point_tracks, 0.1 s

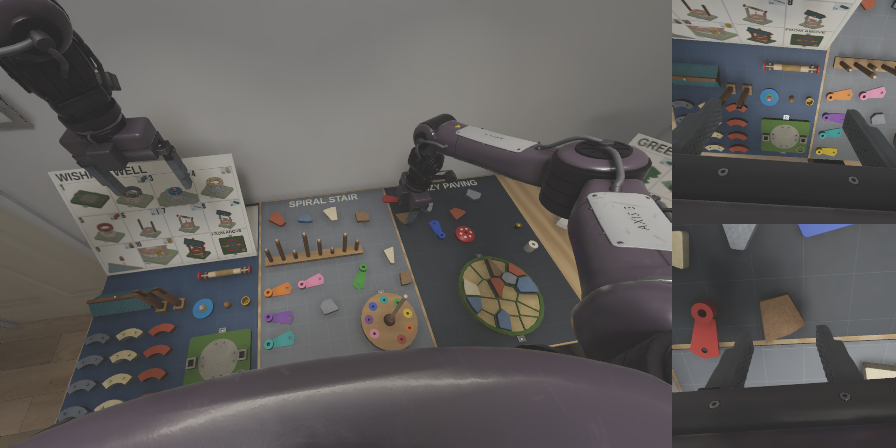R 219 -41 807, 0 55 83, 18 82 -54, 56. L -337 -72 478, 0 56 83, 99 -11 8, 110. Base. Head -8 56. Camera 703, 0 -56 -83
0: (415.5, 183.7, 0.707)
1: (401.6, 200.4, 0.828)
2: (409.7, 219.9, 0.787)
10: (103.0, 127.1, 0.379)
11: (187.9, 180.0, 0.483)
12: (113.8, 187.2, 0.473)
base: (0.000, 0.000, 0.000)
head: (-0.139, 0.977)

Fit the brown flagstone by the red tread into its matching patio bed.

0: (414.2, 186.8, 0.718)
1: (400.6, 202.8, 0.839)
2: (408.6, 222.2, 0.798)
10: (102.9, 127.1, 0.378)
11: (187.8, 180.0, 0.483)
12: (113.8, 187.2, 0.473)
head: (-0.140, 0.977)
